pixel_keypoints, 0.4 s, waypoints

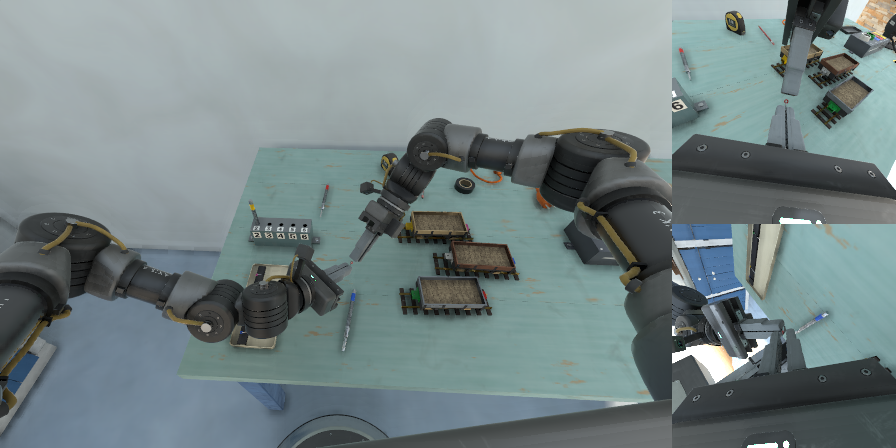R 48 69 638, -54 83 18, 48 13 87, 9. L 19 100 635, 65 -19 73, 69 55 -47, 1. Base. Head -6 50. Camera 1484, 0 -64 -76

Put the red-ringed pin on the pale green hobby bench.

R549484501515552496522552505 L468596500510569502505563497 B500500500
